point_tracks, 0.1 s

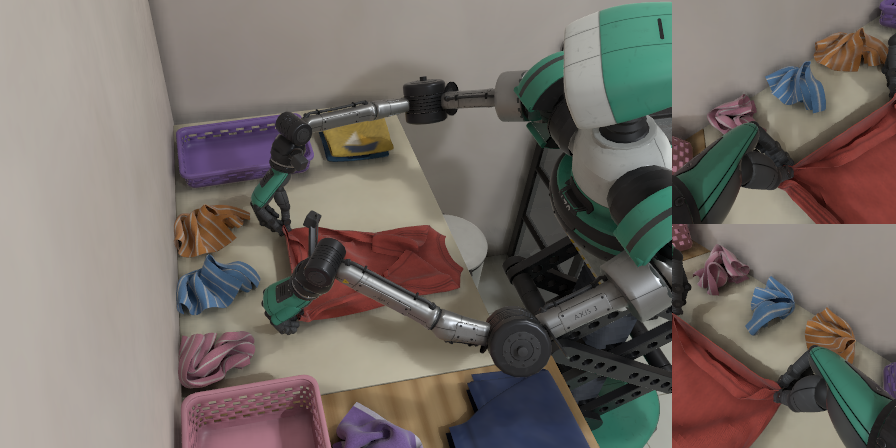R -116 9 1394, 32 79 53, -92 40 -5, 0, tips 14 38 126, 20 52 126, 3 51 127, -13 47 122, -28 49 109. L -79 165 1227, 21 49 85, 97 -20 -13, 0, tips 14 -39 125, 20 -51 126, 4 -51 126, -12 -47 122, -27 -49 109. Base. Camera 1772, 0 -72 -69
0: (260.3, 181.5, 1.331)
1: (285.7, 225.4, 1.395)
2: (277.1, 229.1, 1.394)
3: (0.014, 0.038, 0.126)
4: (0.020, 0.052, 0.126)
5: (0.003, 0.051, 0.127)
6: (-0.013, 0.047, 0.122)
7: (-0.028, 0.049, 0.109)
10: (275.0, 284.1, 1.126)
11: (298.6, 308.9, 1.226)
12: (288.5, 310.9, 1.229)
13: (0.014, -0.039, 0.125)
14: (0.020, -0.051, 0.126)
15: (0.004, -0.051, 0.126)
16: (-0.012, -0.047, 0.122)
17: (-0.027, -0.049, 0.109)
base: (0.000, 0.000, 0.000)

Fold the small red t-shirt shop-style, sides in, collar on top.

0: (258.8, 180.1, 1.323)
1: (285.8, 223.6, 1.386)
2: (277.2, 227.6, 1.385)
3: (0.017, 0.062, 0.117)
4: (0.020, 0.039, 0.121)
5: (0.004, 0.043, 0.123)
6: (-0.013, 0.048, 0.122)
7: (-0.028, 0.050, 0.109)
10: (273.1, 280.2, 1.123)
11: (298.3, 305.0, 1.222)
12: (288.2, 307.1, 1.225)
13: (0.018, -0.071, 0.111)
14: (0.020, -0.033, 0.118)
15: (0.005, -0.042, 0.121)
